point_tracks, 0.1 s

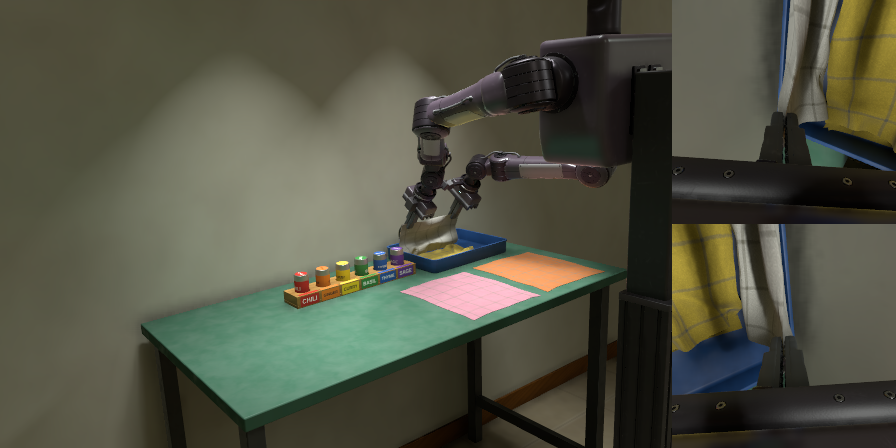R 396 -33 2084, -26 71 66, -49 -68 54, 2. L 237 0 1985, -26 71 66, 48 69 -54, 2. Base. Camera 1412, -6 -97 -23
0: (466.1, 186.9, 2.005)
1: (453.8, 215.5, 2.078)
2: (449.9, 211.1, 2.090)
10: (421.4, 195.6, 1.906)
11: (410.1, 225.3, 1.979)
12: (406.3, 220.6, 1.991)
base: (0.000, 0.000, 0.000)

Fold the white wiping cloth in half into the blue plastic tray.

0: (468.2, 190.9, 2.001)
1: (455.6, 219.5, 2.074)
2: (452.1, 215.5, 2.085)
10: (423.7, 200.4, 1.901)
11: (412.2, 229.8, 1.974)
12: (408.7, 225.5, 1.985)
